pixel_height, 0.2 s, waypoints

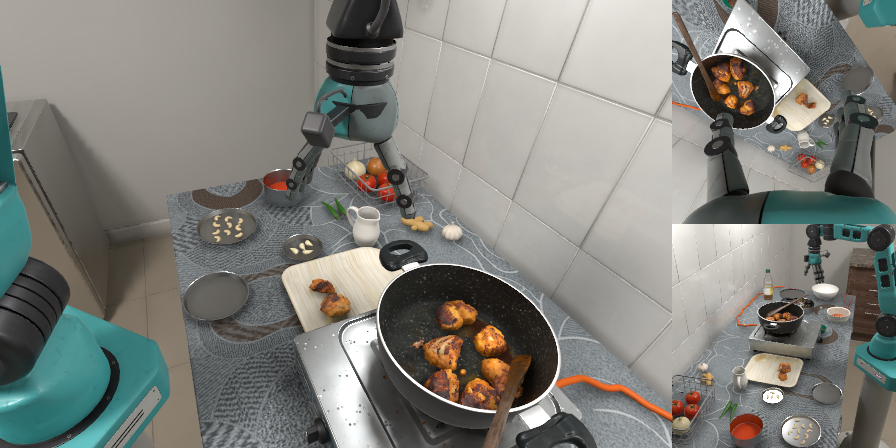R 24 220 343, 0 100 0, -93 0 36, 106, tips 0 -64 122, 19 62 123, 0 62 123, -19 62 123. Camera 680, 2 61 79, 100 -3 0

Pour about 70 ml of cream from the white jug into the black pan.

hold
